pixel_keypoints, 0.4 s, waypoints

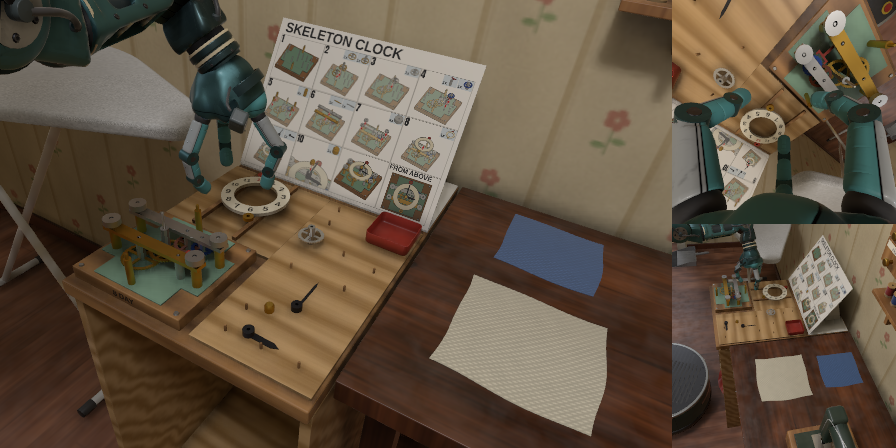R -147 -73 703, -9 80 59, -97 -20 12, 76, tips 0 -52 153, 38 22 153, -37 21 153. Base. Camera 1263, 9 -81 -58

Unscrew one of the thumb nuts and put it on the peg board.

R377351436395492423368461456t500517500i483490500m517491500 B500500500
